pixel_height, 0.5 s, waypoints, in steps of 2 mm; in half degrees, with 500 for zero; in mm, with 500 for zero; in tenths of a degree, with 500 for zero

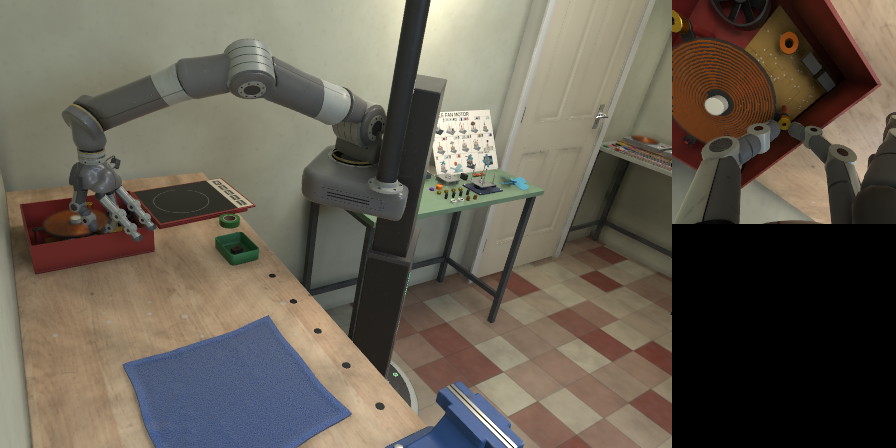R -525 649 1116, 0 100 0, 97 0 -23, 10, tips 0 -17 175, 30 126 155, 0 16 177, -30 126 155. Base. Camera 1615, 5 46 89, 99 -12 0

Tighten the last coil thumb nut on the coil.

R100225481501501499516t500490500i500500500m500506499r500500500 B500500500
